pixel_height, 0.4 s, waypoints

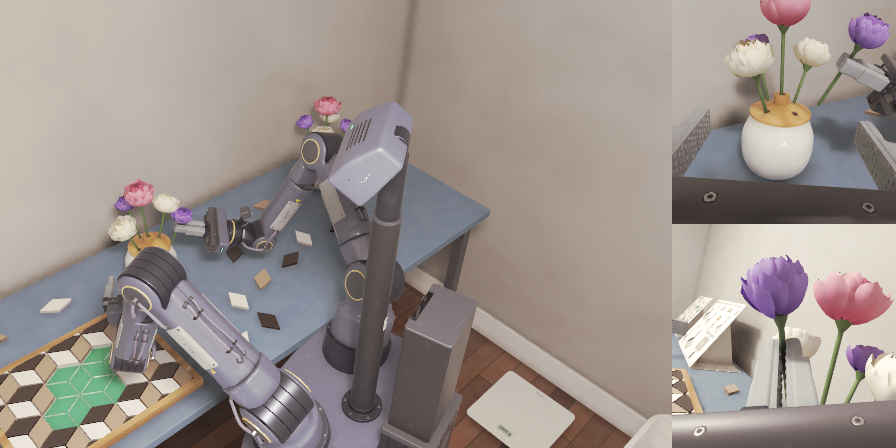R -324 1105 1340, -89 -34 -30, -19 -33 93, 3. L -388 1127 1161, -14 0 99, 99 0 14, 110. Base. Camera 1322, 4 63 78, 100 -6 0

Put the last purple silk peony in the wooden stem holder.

R165229208500500499497 L138280195 B500500500
